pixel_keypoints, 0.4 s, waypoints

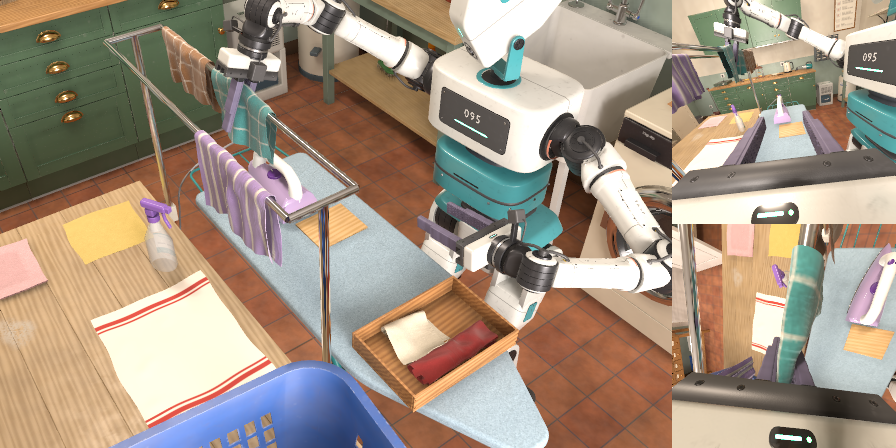R -226 -216 1523, -30 84 44, 75 -7 65, 16. L 208 -16 1422, -58 -39 72, 81 -37 46, 69. Base. Camera 2102, -1 -76 -66

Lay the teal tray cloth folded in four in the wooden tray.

R430204475405283471415286469 L642522500 B500500500
